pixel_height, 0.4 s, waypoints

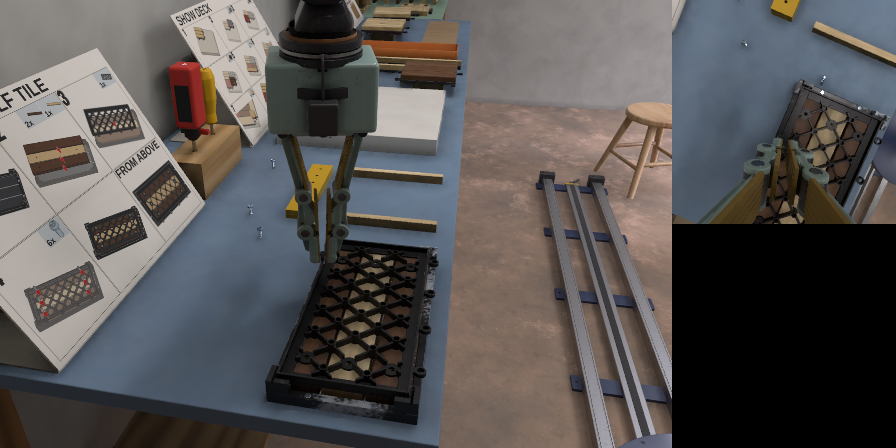R -20 399 653, -1 100 2, 100 1 6, 7. Camera 452, 0 50 87, 100 1 0

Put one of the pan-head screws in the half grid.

R338288045498501498493
